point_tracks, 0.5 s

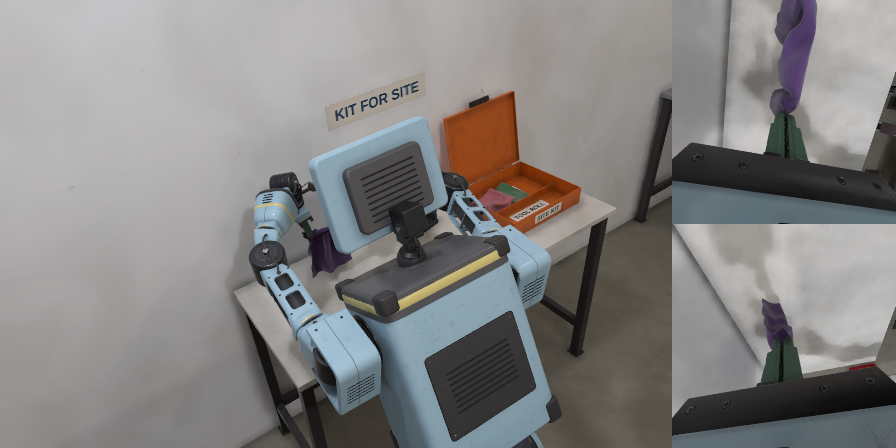R 55 -36 1776, -9 87 48, 48 46 -75, 2. L -89 28 1720, 33 71 63, 46 46 -76, 2. Base. Camera 1213, -13 -82 -56
0: (355.1, 180.2, 1.718)
1: (349.7, 211.0, 1.784)
2: (353.0, 213.9, 1.768)
10: (294.1, 204.8, 1.645)
11: (309.3, 233.1, 1.712)
12: (306.4, 229.8, 1.729)
base: (0.000, 0.000, 0.000)

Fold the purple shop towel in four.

0: (368.0, 199.9, 1.680)
1: (360.5, 229.0, 1.752)
2: (363.7, 232.2, 1.738)
10: (305.3, 225.4, 1.607)
11: (318.6, 251.8, 1.683)
12: (315.8, 248.2, 1.697)
